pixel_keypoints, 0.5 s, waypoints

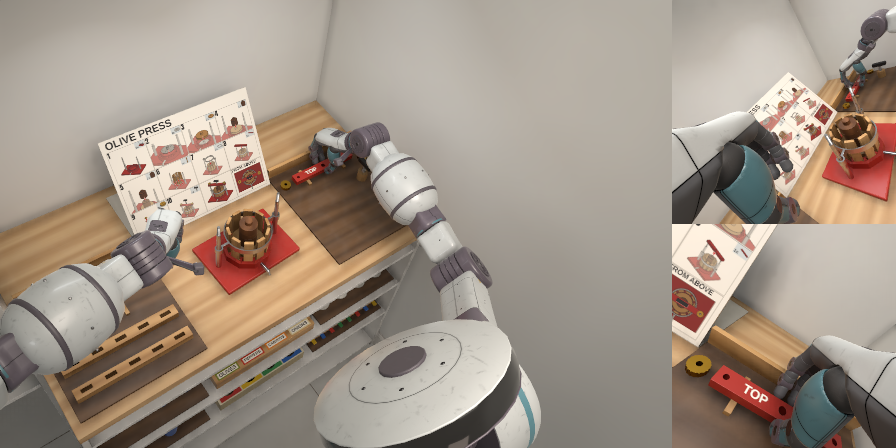R -38 -184 1851, -20 53 83, -59 -74 33, 27, tips 22 34 153, 34 81 155, 9 82 154. L -365 55 1351, -16 42 89, 2 90 -43, 35, tips 21 -30 154, 34 -85 155, 9 -86 154. Base. Camera 1430, 15 -58 -80

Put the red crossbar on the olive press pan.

R494373503489415505484406502t503527491i497485496m499486495 L330501500334551501336521499t500500500m500500500 B500500500
